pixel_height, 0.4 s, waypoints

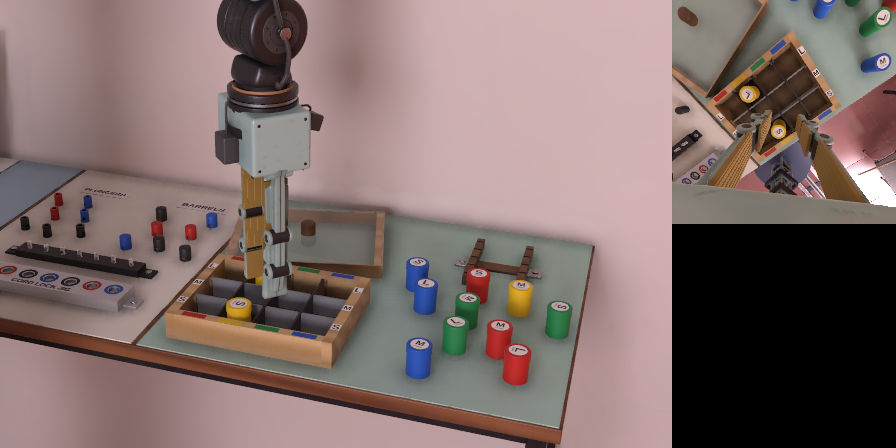R -85 642 1190, 0 100 0, 46 0 -89, 50. Base. Camera 740, 1 43 90, 100 -2 0

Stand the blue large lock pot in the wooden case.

R377256096500500500500 B500500500
